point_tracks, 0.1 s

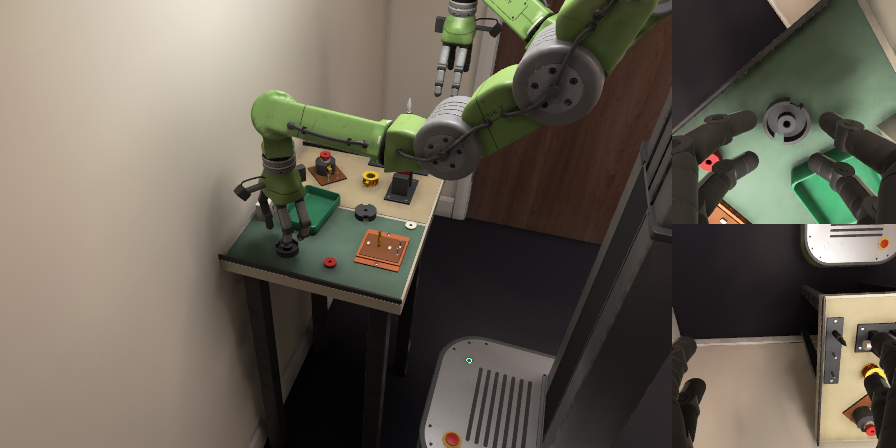R 269 -337 1269, 1 77 64, -34 60 -72, 126, tips 18 -74 147, 18 74 147, -18 74 147, -18 -74 147. L -99 11 1084, 1 77 64, -52 -54 66, 45, tips 18 33 147, 18 -28 146, -18 -28 146, -18 28 146. Base. Camera 761, 0 -77 -64
0: (458.9, 25.4, 1.192)
1: (457.5, 64.8, 1.322)
2: (445.4, 90.8, 1.217)
3: (0.018, -0.074, 0.147)
4: (0.018, 0.074, 0.147)
5: (-0.018, 0.074, 0.147)
6: (-0.018, -0.074, 0.147)
10: (280.0, 178.6, 1.007)
11: (277.1, 219.6, 1.105)
12: (292.3, 237.8, 1.062)
13: (0.018, 0.033, 0.147)
14: (0.018, -0.028, 0.146)
15: (-0.018, -0.028, 0.146)
16: (-0.018, 0.028, 0.146)
base: (0.000, 0.000, 0.000)

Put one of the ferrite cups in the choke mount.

0: (458.9, 25.4, 1.193)
1: (457.5, 64.8, 1.322)
2: (445.4, 90.8, 1.217)
10: (279.9, 182.0, 1.010)
11: (276.6, 222.2, 1.109)
12: (292.1, 240.8, 1.066)
13: (0.018, 0.031, 0.147)
14: (0.018, -0.031, 0.147)
15: (-0.018, -0.031, 0.147)
16: (-0.018, 0.031, 0.147)
